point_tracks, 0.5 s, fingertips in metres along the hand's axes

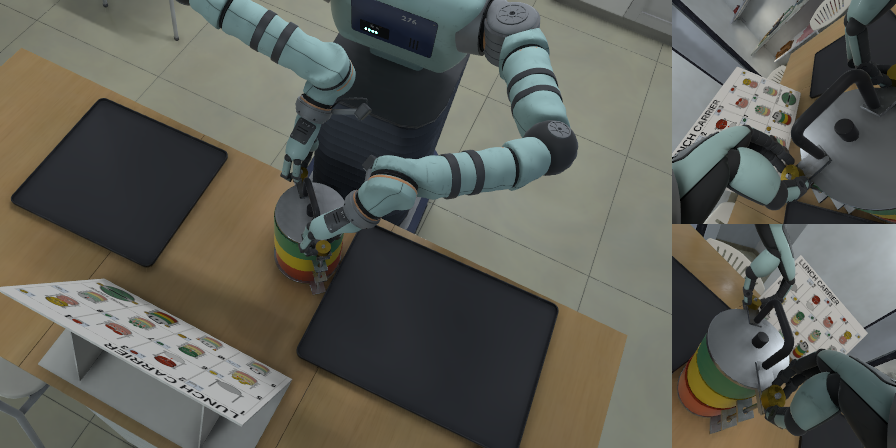R -67 -100 1138, -8 49 87, -55 71 -45, 18, tips 11 25 104, 22 56 106, 5 54 105. L -22 37 1061, -8 49 87, 94 -24 23, 21, tips 21 -24 103, 20 -57 105, 5 -58 104. Base. Camera 1125, 8 -49 -87
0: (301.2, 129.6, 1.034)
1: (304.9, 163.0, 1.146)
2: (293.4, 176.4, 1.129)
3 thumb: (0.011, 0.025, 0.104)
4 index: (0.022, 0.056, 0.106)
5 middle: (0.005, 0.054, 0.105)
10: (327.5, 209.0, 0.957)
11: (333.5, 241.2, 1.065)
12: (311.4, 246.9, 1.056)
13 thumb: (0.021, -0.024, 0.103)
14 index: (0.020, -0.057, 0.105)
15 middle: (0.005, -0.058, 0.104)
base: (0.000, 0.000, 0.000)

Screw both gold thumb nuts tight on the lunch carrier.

0: (301.1, 129.4, 1.034)
1: (305.4, 162.2, 1.147)
2: (292.8, 176.8, 1.129)
3 thumb: (0.012, 0.023, 0.104)
4 index: (0.021, 0.059, 0.106)
5 middle: (0.005, 0.056, 0.105)
10: (327.1, 207.6, 0.958)
11: (333.6, 239.7, 1.067)
12: (310.7, 245.7, 1.057)
13 thumb: (0.020, -0.024, 0.103)
14 index: (0.019, -0.058, 0.105)
15 middle: (0.005, -0.059, 0.104)
